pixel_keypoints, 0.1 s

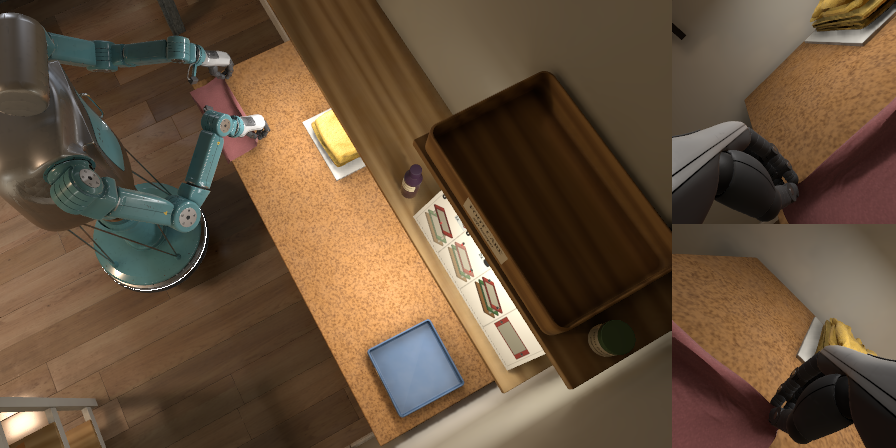R -260 -287 1822, -1 31 95, 88 -44 16, 0, tips 15 44 122, 21 57 125, 4 55 124. L -378 -497 1890, -1 32 95, -88 45 -16, 0, tips 16 -45 121, 22 -57 124, 4 -54 123. Base. Camera 1698, -1 -30 -95

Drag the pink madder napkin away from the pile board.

R418339505418370504426365505t500505498i500494498m500500499 L384247505387281505392278505t502491496i499510496m500500501 B500500500
